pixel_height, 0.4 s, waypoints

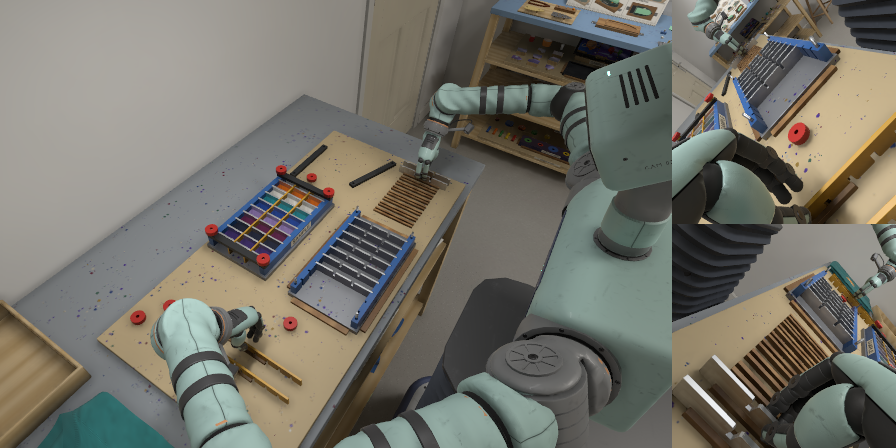R 279 748 887, 0 100 0, -53 0 -85, 0, tips 13 33 104, 20 45 105, 6 46 105. L -126 728 369, 0 100 0, -54 0 -84, 11, tips 12 -27 105, 20 -51 105, 6 -51 105. Base. Camera 784, 4 73 68, 100 -5 0

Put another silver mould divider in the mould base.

R425167066500500500501t501510495i499495498m499497498 L247340056500500500501t500500500i500500500m500500500 B500500500
